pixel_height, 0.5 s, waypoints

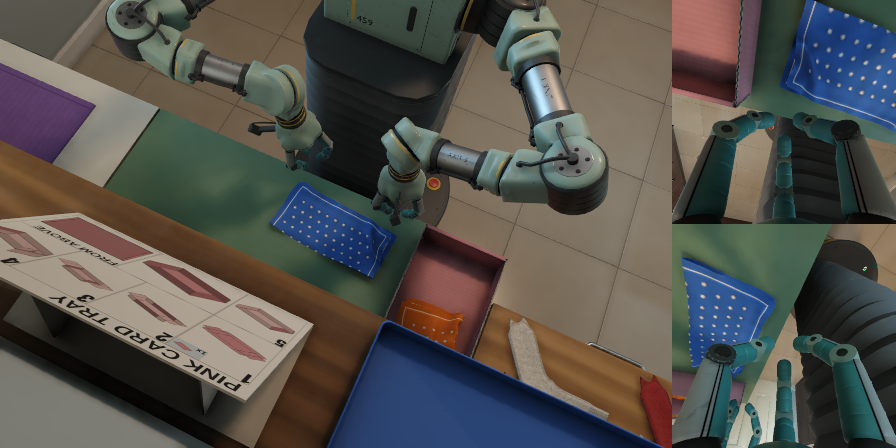R -24 1094 623, 22 97 -3, 55 -10 83, 25, tips 0 -21 146, 18 10 146, -18 10 146. L 165 1094 505, 6 100 -4, -95 4 -32, 25, tips 0 20 147, 18 -10 147, -18 -10 146. Base. Camera 1191, 3 92 39, 100 -3 0

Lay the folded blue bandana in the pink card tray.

R311157097496466507532t500485500i513508500m486508500 L391208093510506499534t500517500i515492500m485492500 B500500500
